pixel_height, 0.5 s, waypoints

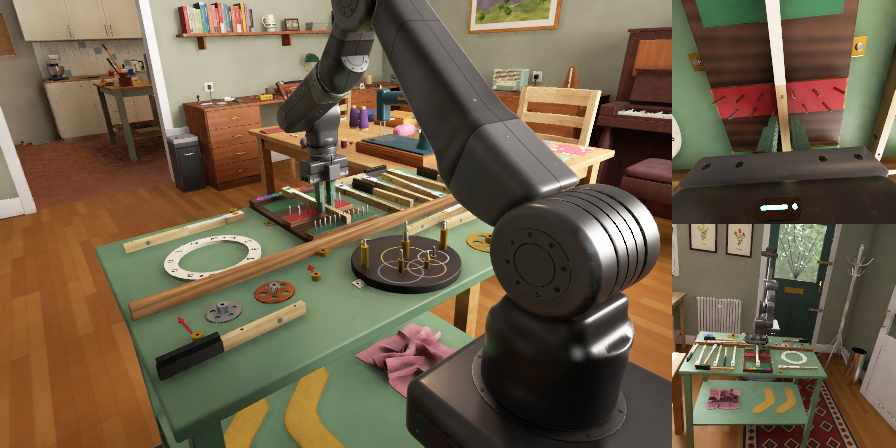R -40 365 964, 0 100 -1, 81 0 59, 17. Base. Camera 410, -2 39 92, 100 4 0

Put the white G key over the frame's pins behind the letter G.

R330190080500518500500 B500500500
